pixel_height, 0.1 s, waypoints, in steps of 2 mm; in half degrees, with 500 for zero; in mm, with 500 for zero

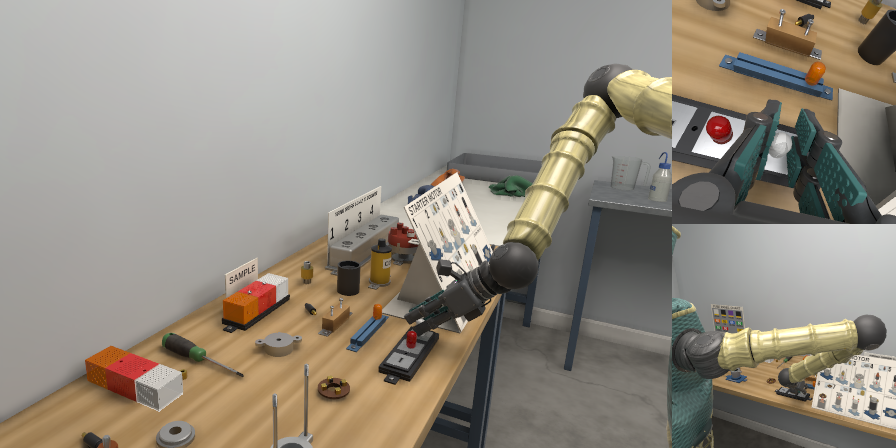R 189 522 992, -65 68 35, 47 -1 88, 18. Camera 1435, 1 31 95, 100 -3 0

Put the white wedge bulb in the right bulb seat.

R419318457500500500491
